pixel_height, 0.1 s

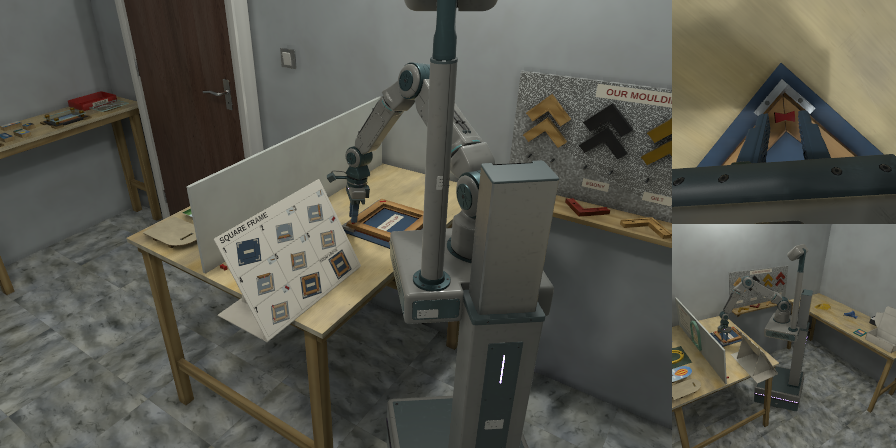R 24 922 1665, -11 99 -2, -14 0 99, 30. Base. Camera 972, -2 50 87, 100 4 0

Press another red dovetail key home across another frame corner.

R352215050502500488470 B500500500
